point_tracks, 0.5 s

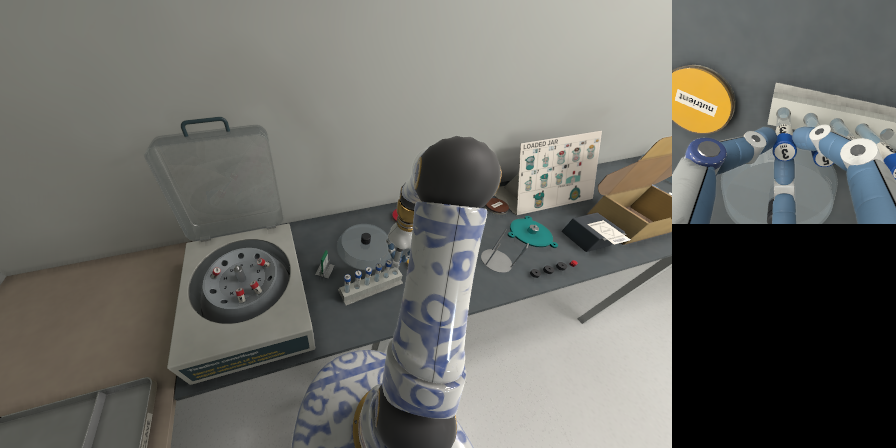R 194 107 828, 0 71 70, -100 6 -6, 16, tips 0 -16 147, 14 9 147, -14 8 147. Base. Camera 770, 0 -70 -71
0: (404.5, 230.9, 0.743)
1: (403.3, 257.3, 0.829)
2: (391.8, 258.1, 0.827)
3: (0.000, -0.016, 0.147)
4: (0.014, 0.009, 0.147)
5: (-0.014, 0.008, 0.147)
base: (0.000, 0.000, 0.000)

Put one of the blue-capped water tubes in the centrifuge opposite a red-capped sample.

0: (405.5, 227.0, 0.732)
1: (401.6, 254.3, 0.817)
2: (395.2, 254.8, 0.816)
3: (0.000, 0.001, 0.138)
4: (-0.006, -0.003, 0.134)
5: (0.006, -0.003, 0.134)
